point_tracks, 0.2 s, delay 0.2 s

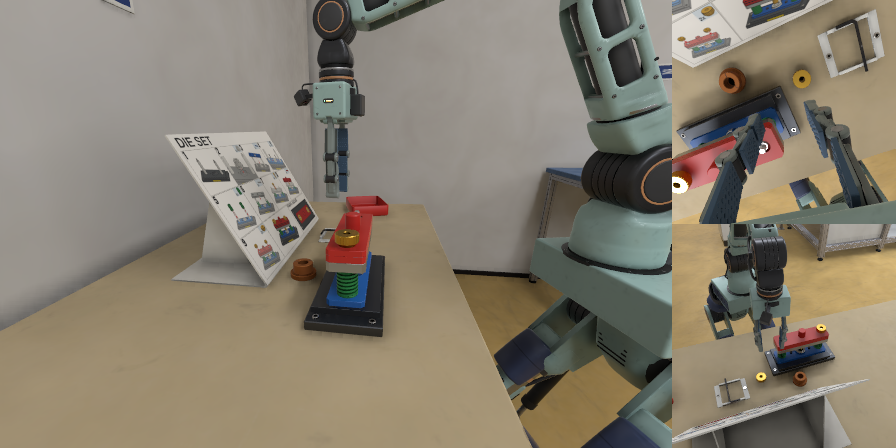R 3 -81 606, 1 95 30, 30 -29 91, 52. Base. Camera 272, -1 -95 -30
0: (335.9, 120.0, 0.570)
1: (331.0, 186.2, 0.574)
2: (341.6, 180.1, 0.639)
base: (0.000, 0.000, 0.000)

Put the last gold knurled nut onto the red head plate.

0: (335.2, 153.3, 0.628)
1: (344.7, 212.7, 0.635)
2: (327.8, 205.5, 0.694)
